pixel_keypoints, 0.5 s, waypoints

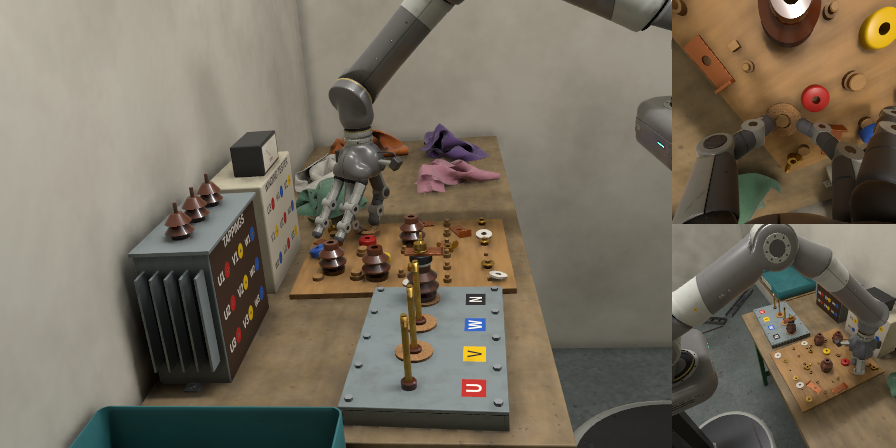R 65 -8 1498, 10 93 35, -66 33 -68, 30, tips 0 -26 176, 30 122 159, 0 27 178, -30 122 159. Camera 573, -10 -93 -35

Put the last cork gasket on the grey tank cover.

R522388484532466480523473488t500508497i500484512m500488496r500485512
